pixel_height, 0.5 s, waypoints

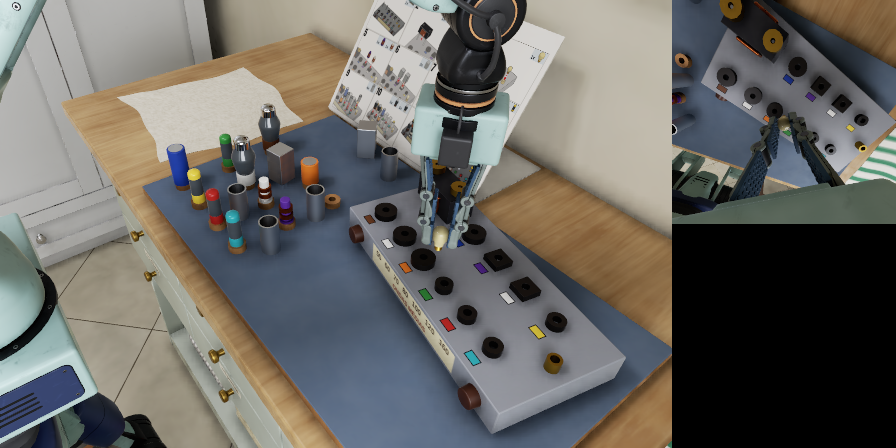R 134 462 520, 0 100 0, 97 0 -25, 19. Base. Camera 600, 0 66 75, 100 0 0

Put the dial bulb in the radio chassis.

R536295146501449499482
